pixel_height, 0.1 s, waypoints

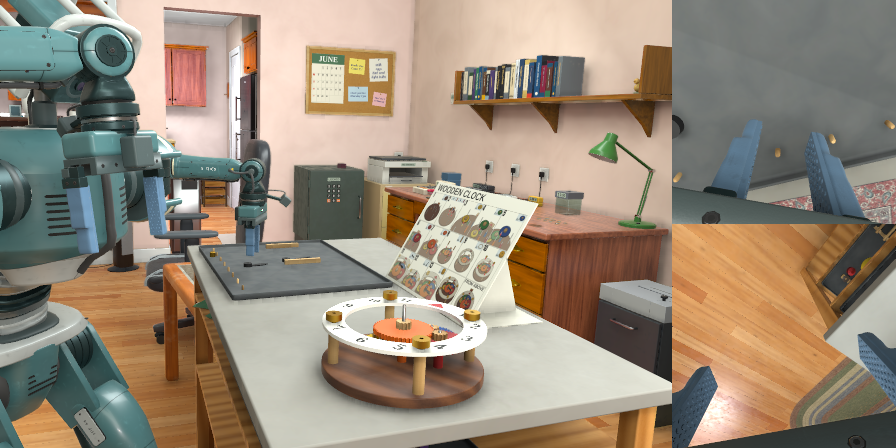R -249 141 690, 12 99 -4, 36 0 93, 110. L -210 343 1511, 0 100 0, -14 0 -99, 35. Base. Camera 424, 0 17 98, 100 -3 0

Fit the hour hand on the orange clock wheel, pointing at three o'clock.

R125233283 L250246074501454500500 B500500500
